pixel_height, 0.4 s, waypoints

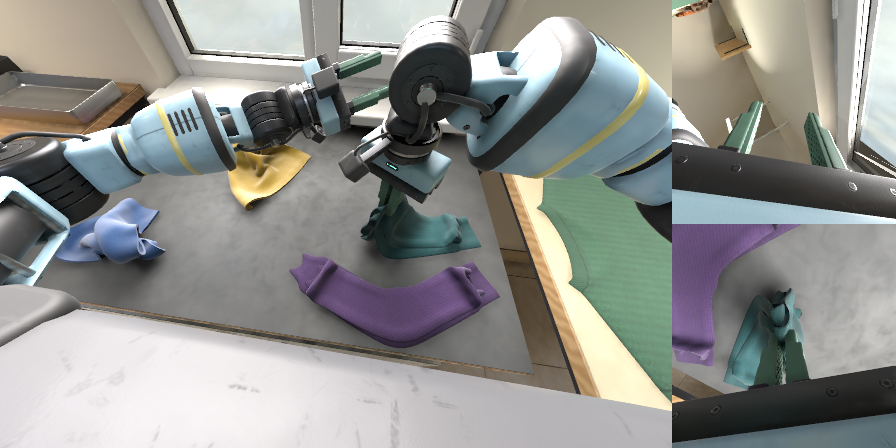R 90 311 237, 0 100 0, -73 1 69, 6. L 75 184 417, 94 -23 27, -35 -46 82, 49. Base. Head 9 57. Camera 589, 0 84 54, 100 0 0

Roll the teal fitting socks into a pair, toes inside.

R389195299500504500497 L379078399499500503503 B500500500 E500500
